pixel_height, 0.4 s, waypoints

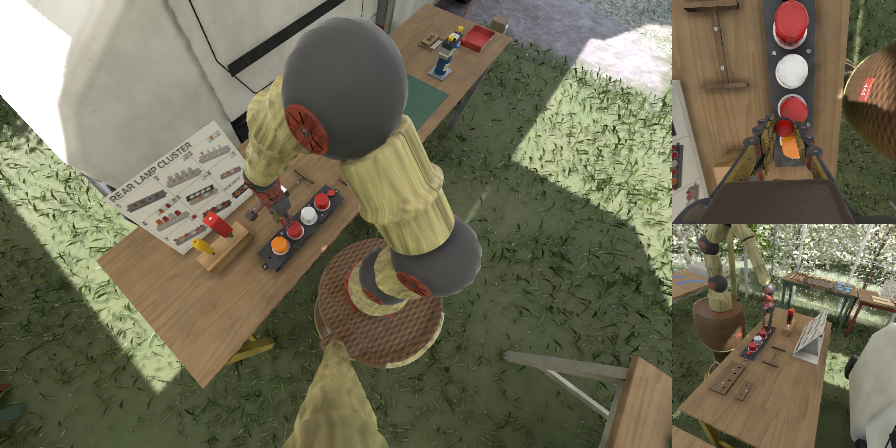R -179 766 342, 1 100 1, 77 0 -64, 30. Base. Camera 897, 0 92 39, 100 0 0

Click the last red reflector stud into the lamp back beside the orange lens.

R263250113498500501471 B500500500
